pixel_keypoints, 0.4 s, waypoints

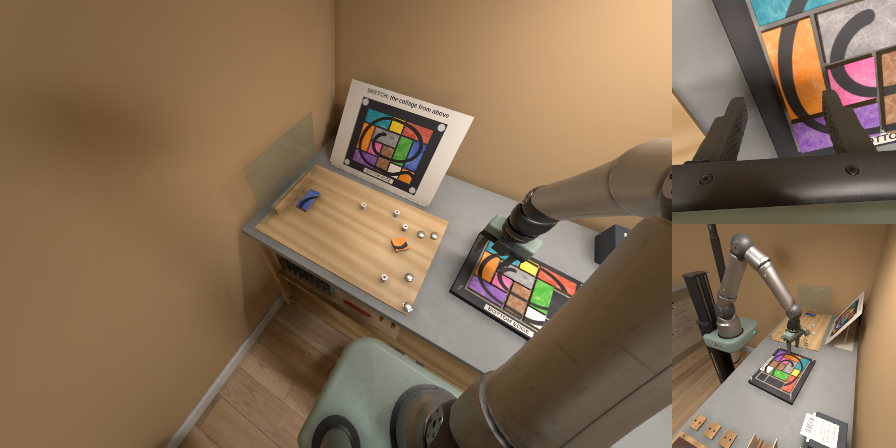R 419 88 679, 0 57 82, 65 62 -43, 59. Base. Camera 690, 0 -57 -82

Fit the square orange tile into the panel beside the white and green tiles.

R615487545591510539606540537
